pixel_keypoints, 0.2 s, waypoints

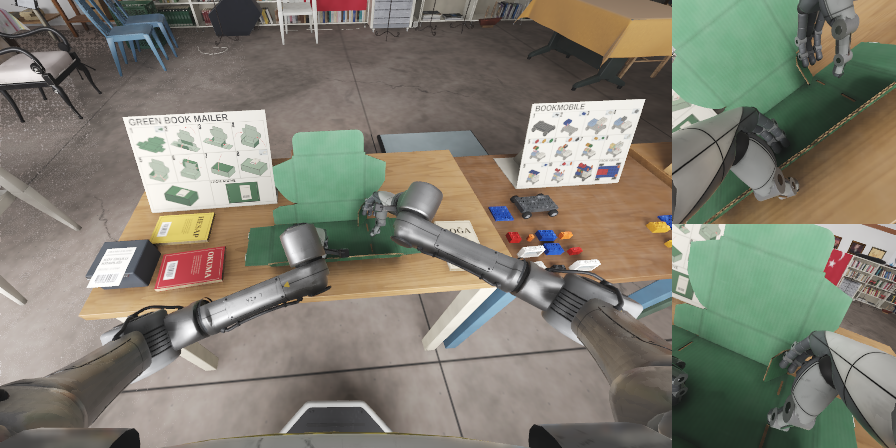R 101 -6 808, -31 63 72, -9 -77 63, 63, tips 12 11 134, 25 90 135, 6 91 135, -11 92 131. L -41 101 774, 6 68 73, 0 73 -69, 48, tips 13 -19 135, 25 -83 135, 6 -83 135, -12 -83 131. Base. Head 0 50. Camera 682, 0 -64 -77

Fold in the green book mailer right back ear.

R547452499532510502528481496t500500500i501500500m500500500r500500500 L480513513485571504485538514t500501500i500500500m501481504 B500500500 E499500
